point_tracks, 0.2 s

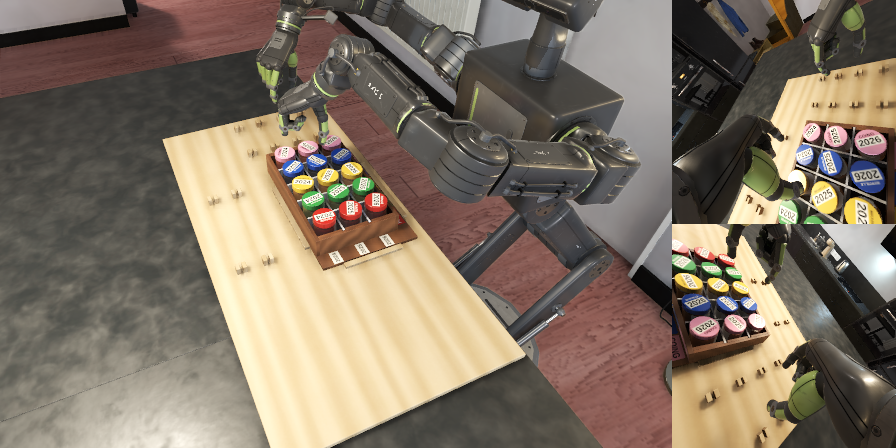R -129 -324 1197, 0 71 70, -51 60 -61, 35, tips 15 12 124, 15 81 125, 6 44 74, -10 40 66, -21 39 60. L -68 -185 1013, -1 71 70, 94 26 -24, 46, tips 15 -5 124, 15 -88 125, 7 -43 74, -10 -40 66, -21 -39 60. Base. Camera 759, 0 -71 -70
0: (278.6, 43.0, 1.113)
1: (288.9, 85.7, 1.214)
2: (275.9, 95.6, 1.180)
3: (0.015, 0.012, 0.124)
4: (0.015, 0.081, 0.125)
5: (0.006, 0.044, 0.074)
6: (-0.010, 0.040, 0.066)
7: (-0.021, 0.039, 0.060)
10: (299.6, 80.4, 0.929)
11: (316.7, 136.9, 1.005)
12: (287.4, 130.2, 1.021)
13: (0.015, -0.005, 0.124)
14: (0.015, -0.088, 0.125)
15: (0.007, -0.043, 0.074)
16: (-0.010, -0.040, 0.066)
17: (-0.021, -0.039, 0.060)
base: (0.000, 0.000, 0.000)

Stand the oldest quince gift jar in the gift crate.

0: (278.5, 43.0, 1.113)
1: (288.8, 85.7, 1.215)
2: (275.8, 95.6, 1.181)
5: (0.006, 0.044, 0.073)
6: (-0.010, 0.041, 0.065)
10: (301.9, 79.7, 0.919)
11: (319.3, 136.8, 0.995)
12: (289.6, 130.1, 1.011)
13: (0.015, -0.004, 0.124)
15: (0.007, -0.043, 0.075)
16: (-0.010, -0.041, 0.066)
